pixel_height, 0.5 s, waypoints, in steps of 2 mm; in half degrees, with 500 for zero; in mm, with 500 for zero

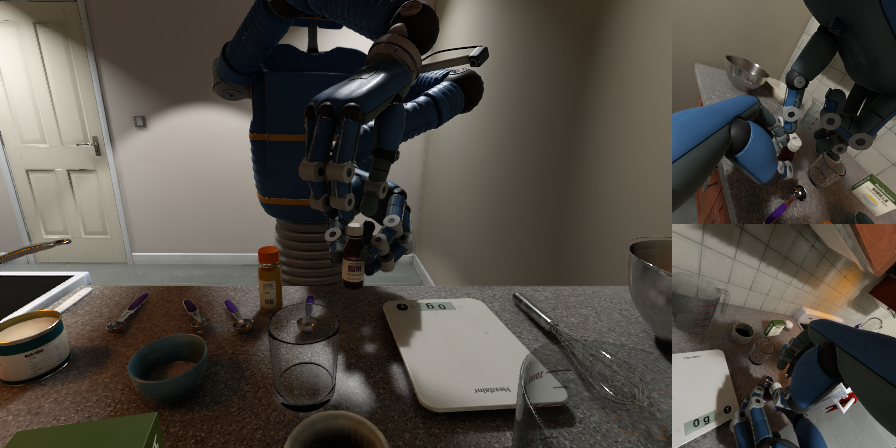R 29 117 482, -7 99 -7, -69 -10 -72, 41, tips 27 41 198, 41 109 200, 11 108 200, -18 65 106. L 35 202 492, -29 51 -81, -94 0 34, 26, tips 27 -47 198, 42 -98 199, 11 -99 199, -18 -68 91. Camera 1214, 0 30 95, 100 -1 0

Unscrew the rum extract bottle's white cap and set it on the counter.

R354222533500500500483t500509500i500489500m500490500r500500500 L355253506504500498485t503467490i497516494m499517493r500501500
